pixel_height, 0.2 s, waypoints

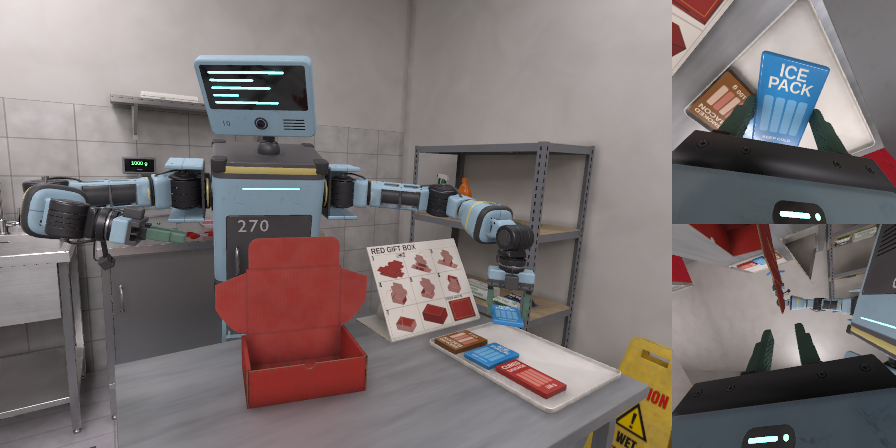R -331 167 810, 94 20 28, -30 4 95, 31. L 478 389 998, -1 100 0, 94 1 -33, 75. Base. Camera 480, 0 16 99, 100 -3 0

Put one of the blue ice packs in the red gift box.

R179236313499500501500 L500307111500592500495 B500500500
